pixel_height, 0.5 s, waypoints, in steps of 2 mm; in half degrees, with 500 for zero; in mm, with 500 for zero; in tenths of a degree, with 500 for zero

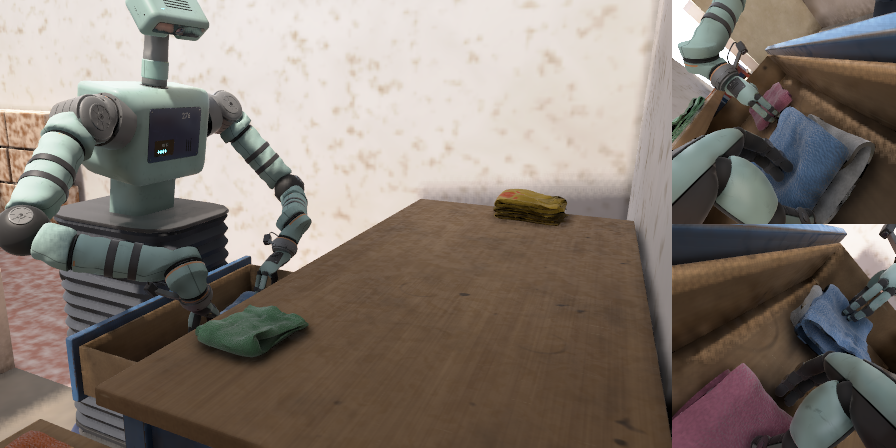R -272 535 1038, -9 98 -18, 41 20 89, 41, tips 13 10 104, 18 64 105, 3 65 105. L -163 507 1249, -5 99 -11, 40 12 91, 39, tips 13 -14 105, 18 -65 106, 4 -65 105. Base. Camera 1214, 0 25 97, 100 -1 0

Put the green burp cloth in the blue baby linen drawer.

R204343341503500498496t499504501i500500500m500500501 L267294355500500500499t500501500i500500500m500500500 B500500500
